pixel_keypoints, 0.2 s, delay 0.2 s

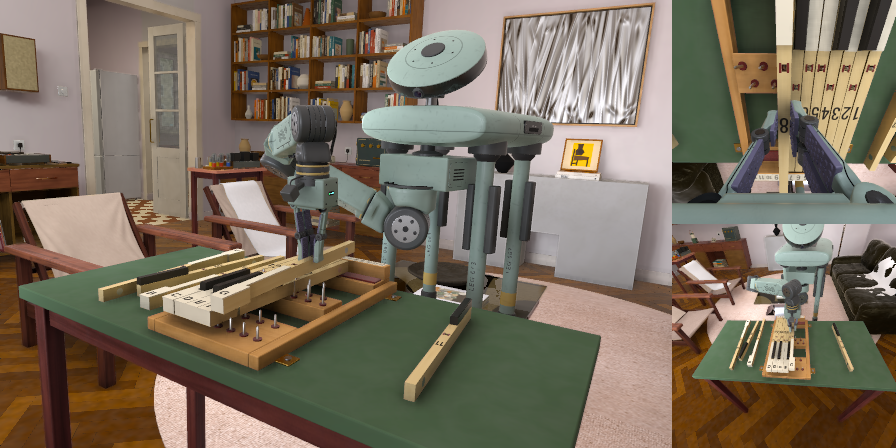R -46 55 943, -1 97 22, -84 -13 52, 14. Base. Camera 1229, 4 -98 -18

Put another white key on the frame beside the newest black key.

R476460505480551508471548500
